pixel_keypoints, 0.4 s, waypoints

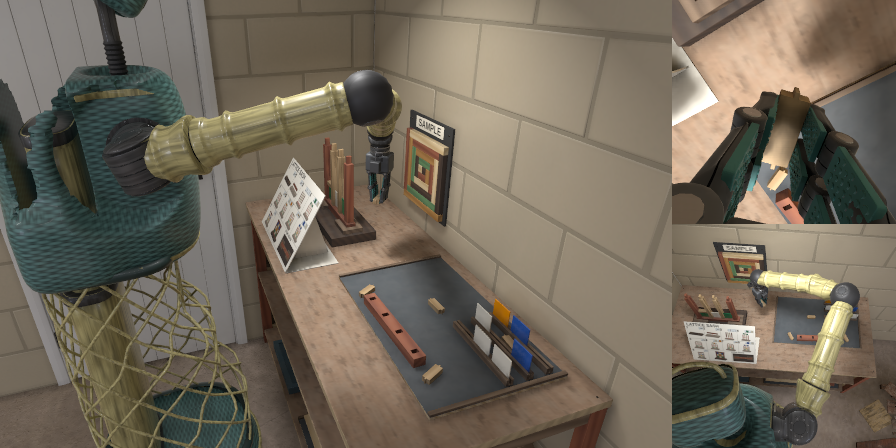R 144 -97 1588, 2 90 44, 90 18 -40, 21. Base. Camera 1670, -2 -90 -44

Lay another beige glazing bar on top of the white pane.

R527347528524399524529399532 B500500500
